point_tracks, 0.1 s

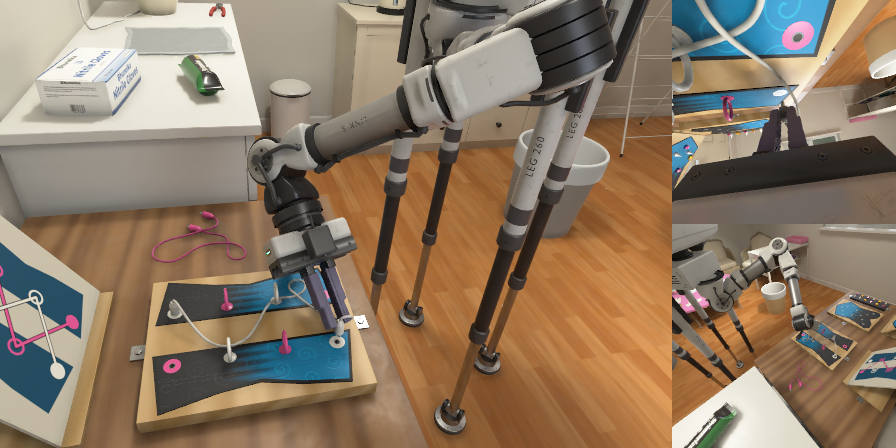R -1 121 599, 35 92 -15, 85 -25 46, 10. Base. Camera 505, 6 -81 -58
0: (302.8, 230.6, 0.617)
1: (324.4, 319.9, 0.592)
2: (344.3, 311.9, 0.606)
base: (0.000, 0.000, 0.000)

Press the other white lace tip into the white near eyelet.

0: (302.7, 232.4, 0.619)
1: (327.8, 320.1, 0.596)
2: (340.8, 314.8, 0.605)
